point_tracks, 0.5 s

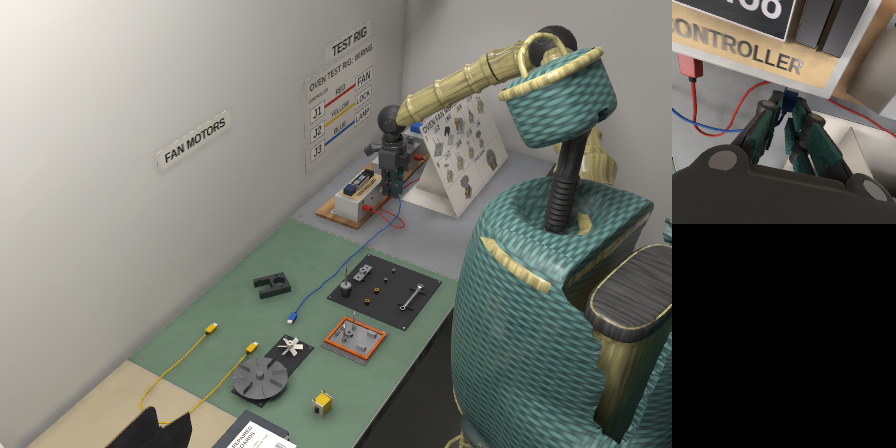R 170 -105 2196, 4 83 56, 52 -50 70, 15. Base. Camera 1276, 1 -81 -59
0: (391.5, 153.3, 2.129)
1: (388.7, 191.0, 2.184)
2: (394.0, 185.6, 2.208)
base: (0.000, 0.000, 0.000)

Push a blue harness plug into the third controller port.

0: (387.7, 151.9, 2.134)
1: (386.0, 188.4, 2.195)
2: (389.1, 185.3, 2.208)
base: (0.000, 0.000, -0.001)
